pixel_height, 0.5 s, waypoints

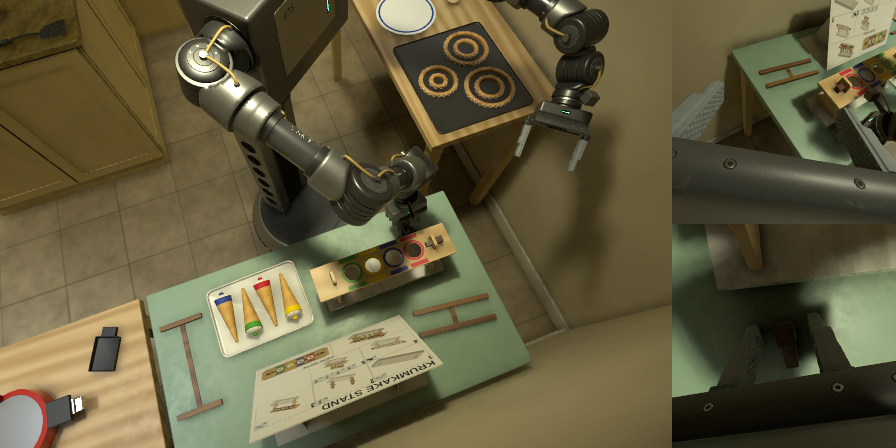R 178 1133 436, 13 95 -28, -90 -1 -44, 45. L 459 823 485, -30 50 -81, -94 0 35, 110. Base. Camera 1149, -3 93 37, 100 3 0

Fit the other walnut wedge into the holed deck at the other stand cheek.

R406227017500500500456 L544159326501500499500 B500500500
